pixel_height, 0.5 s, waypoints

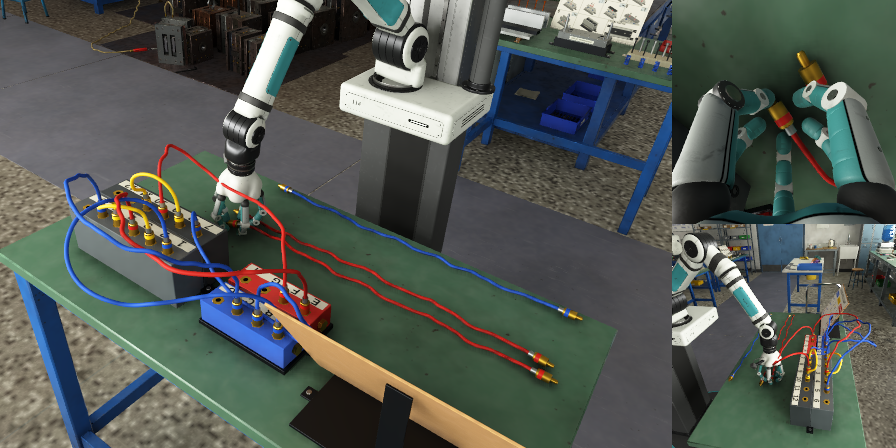R -185 780 1109, -11 99 6, 86 12 -50, 42, tips 0 -29 147, 27 -9 147, 17 23 146, -17 24 146, -27 -9 147. Base. Camera 798, 4 57 82, 100 -6 0

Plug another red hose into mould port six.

R236222017500500500501t500500500i500500500m500500501r500501500l500500500 B500500500
